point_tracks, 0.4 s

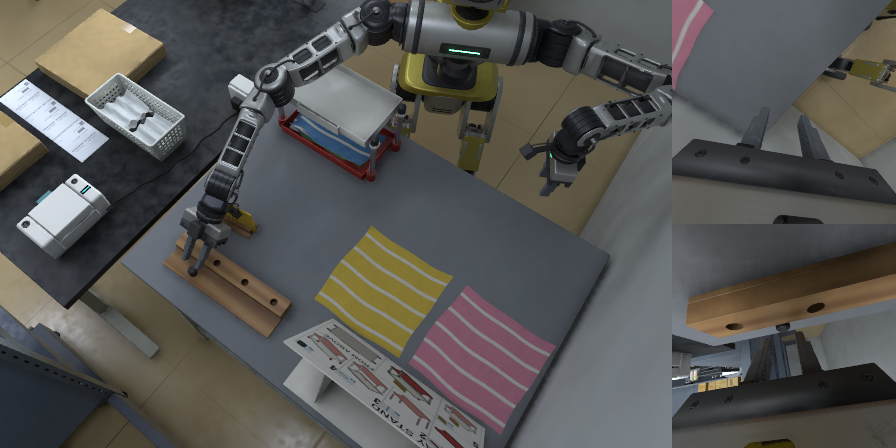R -351 87 1279, -40 85 35, 82 50 -27, 32. L 480 -96 1191, 1 45 89, 16 -88 44, 41. Base. Camera 1236, -1 -45 -89
0: (207.7, 217.1, 1.237)
1: (184.5, 253.1, 1.286)
2: (200.2, 264.0, 1.272)
10: (564.4, 151.5, 1.084)
11: (544.0, 170.3, 1.205)
12: (544.5, 192.7, 1.178)
base: (0.000, 0.000, 0.000)

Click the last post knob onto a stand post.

0: (207.7, 220.2, 1.243)
1: (184.2, 255.8, 1.291)
2: (199.9, 266.7, 1.278)
